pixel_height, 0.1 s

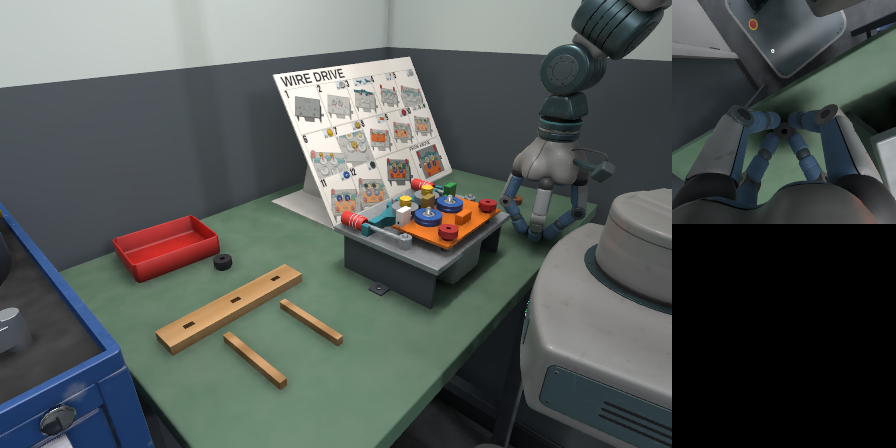R 345 339 643, 0 100 0, -88 0 48, 23, tips 0 -20 157, 21 0 157, 0 22 157, -21 0 157. Base. Camera 364, -1 45 89, 100 1 0

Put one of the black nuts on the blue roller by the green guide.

R534215048500494500485t500510496i487500493m500485493r514500493 B500500500
